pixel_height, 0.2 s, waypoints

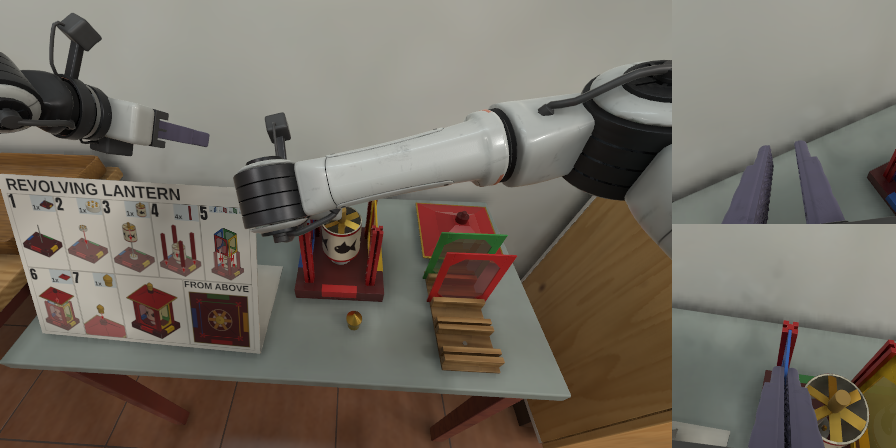R -51 362 394, 4 69 72, 100 0 -5, 2. L -253 271 467, 28 62 74, 93 0 -36, 24. Base. Head 0 47. Camera 549, 0 73 69, 100 0 0

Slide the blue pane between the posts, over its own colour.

R308206175499499500522 L193137277500499500500 B500500500 E499500
